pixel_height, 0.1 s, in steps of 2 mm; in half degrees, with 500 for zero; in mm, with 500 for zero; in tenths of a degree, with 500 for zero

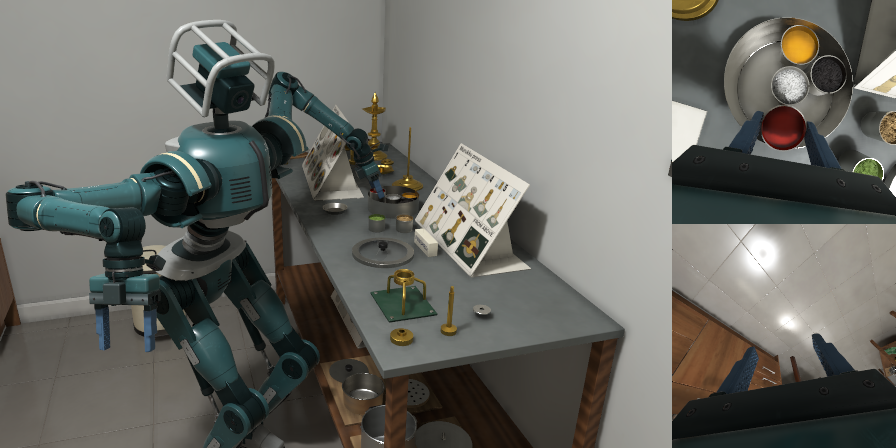R -370 620 903, 1 94 -33, 98 -7 -17, 76. L 146 749 2018, 37 93 9, 25 -1 -97, 57. Base. Camera 1621, 0 40 92, 100 0 0

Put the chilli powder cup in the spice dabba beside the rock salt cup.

R126342501 L377192434500500500490 B500500500
